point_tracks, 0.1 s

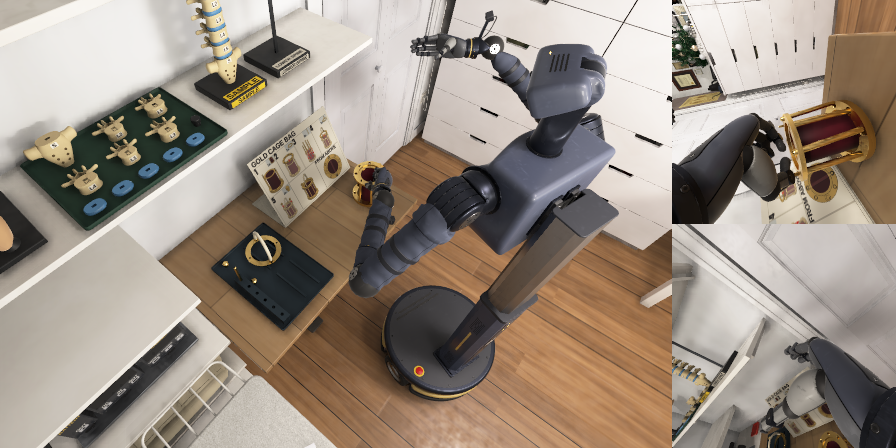R 296 -574 1237, -85 45 -27, -51 -65 56, 96, tips 15 -12 123, 21 106 124, 4 106 125, -13 107 122, -28 104 102. L 135 -169 1442, -55 -24 80, -75 56 -35, 3, tips 17 -33 107, 19 -57 108, 7 -44 67, -10 -41 60, -22 -41 54. Base. Camera 2058, 0 -57 -82
0: (452.9, 37.4, 1.270)
1: (436.6, 56.0, 1.205)
2: (413.8, 42.1, 1.270)
3: (0.015, -0.012, 0.123)
4: (0.021, 0.106, 0.124)
5: (0.004, 0.106, 0.125)
6: (-0.013, 0.107, 0.122)
7: (-0.028, 0.104, 0.102)
10: (390.8, 183.8, 1.345)
11: (367.9, 180.5, 1.438)
12: (372.2, 177.5, 1.446)
13: (0.017, -0.033, 0.107)
14: (0.019, -0.057, 0.108)
15: (0.007, -0.044, 0.067)
16: (-0.010, -0.041, 0.060)
17: (-0.022, -0.041, 0.054)
base: (0.000, 0.000, 0.000)

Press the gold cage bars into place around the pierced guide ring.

10: (390.8, 183.8, 1.345)
11: (367.4, 180.9, 1.437)
12: (372.7, 177.1, 1.446)
13: (0.017, -0.031, 0.106)
14: (0.018, -0.063, 0.108)
15: (0.007, -0.044, 0.071)
16: (-0.010, -0.041, 0.062)
17: (-0.021, -0.040, 0.057)
